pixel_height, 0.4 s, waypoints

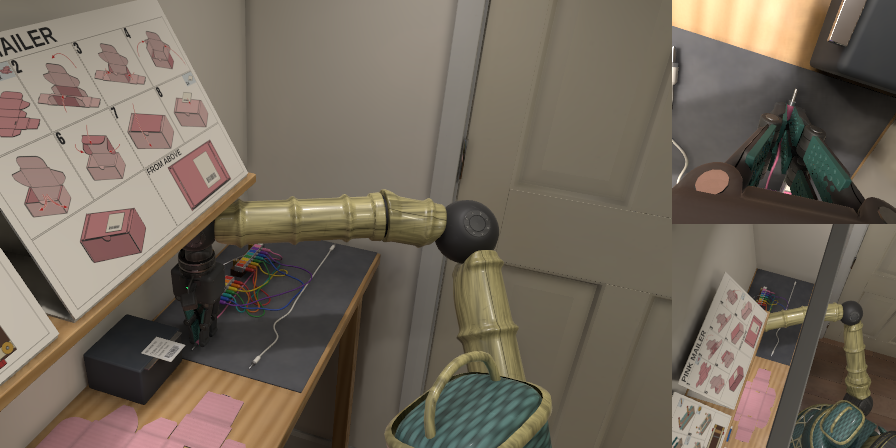R -207 745 917, 1 100 4, -95 0 32, 6. Base. Camera 763, 3 48 88, 100 -6 0

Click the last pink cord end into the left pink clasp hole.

R215316037512521525494 B500500500
